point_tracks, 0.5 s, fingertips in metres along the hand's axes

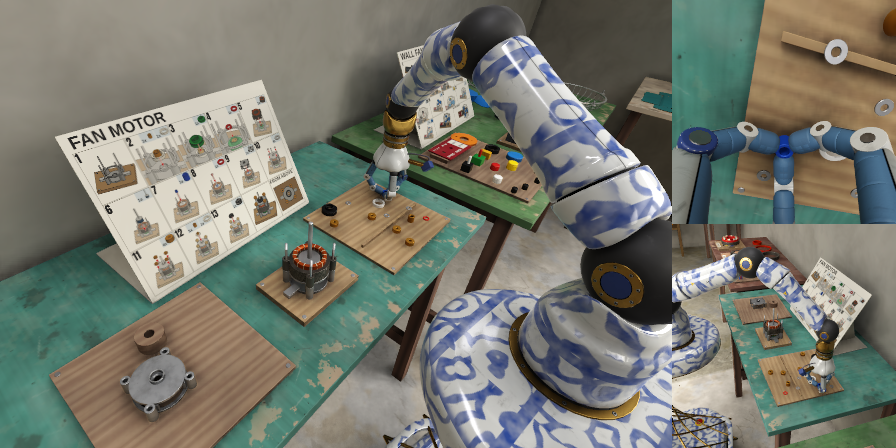R 129 -76 987, -8 78 62, -82 30 -49, 10, tips 0 -13 132, 12 7 132, -11 6 132. Base. Camera 542, 8 -78 -62
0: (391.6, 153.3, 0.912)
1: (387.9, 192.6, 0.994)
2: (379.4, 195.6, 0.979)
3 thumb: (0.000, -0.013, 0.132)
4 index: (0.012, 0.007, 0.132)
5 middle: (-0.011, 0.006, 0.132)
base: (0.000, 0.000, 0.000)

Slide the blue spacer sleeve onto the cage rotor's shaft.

0: (391.5, 149.2, 0.899)
1: (386.4, 189.8, 0.978)
2: (380.6, 191.8, 0.968)
3 thumb: (0.000, -0.009, 0.129)
4 index: (0.006, 0.004, 0.129)
5 middle: (-0.005, 0.003, 0.128)
